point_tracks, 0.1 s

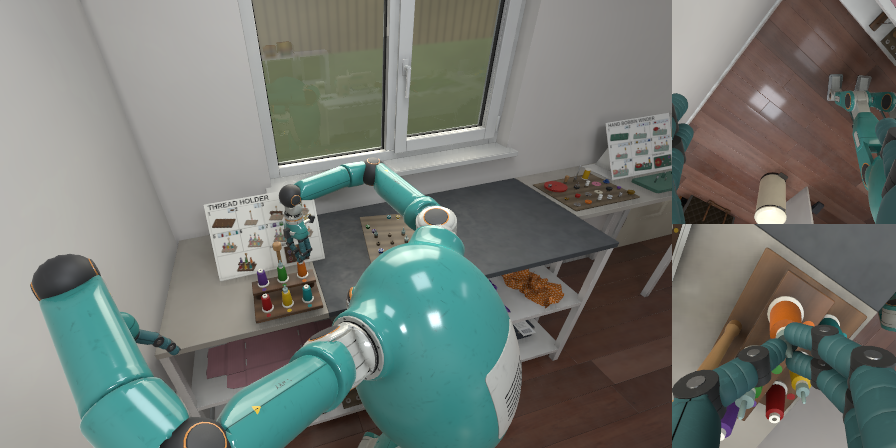R -125 110 1163, 6 83 55, 77 32 -56, 0, tips 0 -6 144, 12 8 147, -12 8 147. L -352 271 591, 6 83 56, 60 -48 65, 126, tips 0 75 145, 12 -74 147, -12 -74 147. Base. Camera 892, -6 -83 -56
0: (294.3, 226.1, 1.097)
1: (296.5, 253.9, 1.168)
2: (300.6, 256.0, 1.157)
3: (0.000, -0.006, 0.144)
4: (0.012, 0.008, 0.147)
5: (-0.012, 0.008, 0.147)
10: (103.3, 333.6, 0.524)
11: (171.4, 348.1, 0.638)
12: (88.7, 413.1, 0.543)
13: (0.000, 0.075, 0.145)
14: (0.012, -0.074, 0.147)
15: (-0.012, -0.074, 0.147)
base: (0.000, 0.000, 0.000)

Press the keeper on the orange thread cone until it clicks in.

0: (294.5, 227.8, 1.102)
1: (296.7, 255.3, 1.174)
2: (300.8, 257.5, 1.163)
3: (0.000, 0.005, 0.139)
4: (0.012, -0.003, 0.141)
5: (-0.012, -0.003, 0.142)
10: (103.2, 333.4, 0.524)
11: (171.2, 347.9, 0.639)
12: (88.7, 412.9, 0.544)
